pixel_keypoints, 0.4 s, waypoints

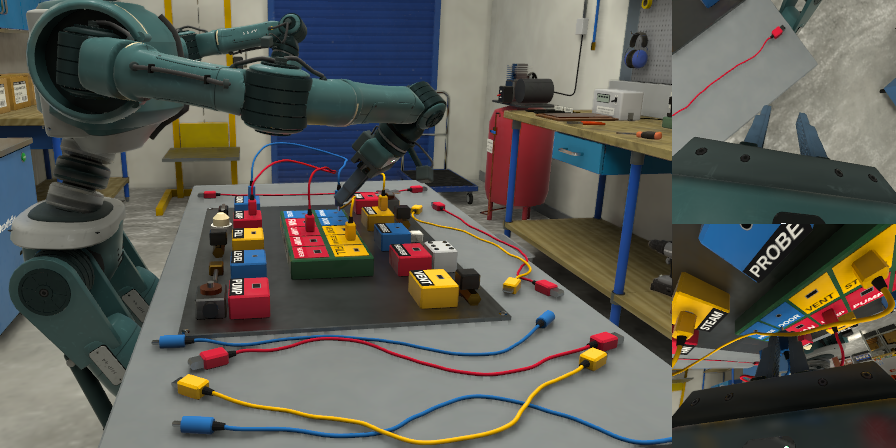R 15 -52 1085, -61 68 41, -36 22 -91, 13. L -175 -308 1568, -31 95 -5, -73 -20 65, 36. Base. Camera 336, 0 -96 -27

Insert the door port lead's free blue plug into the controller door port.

R552386500510457495505459506 L446255500 B500500500
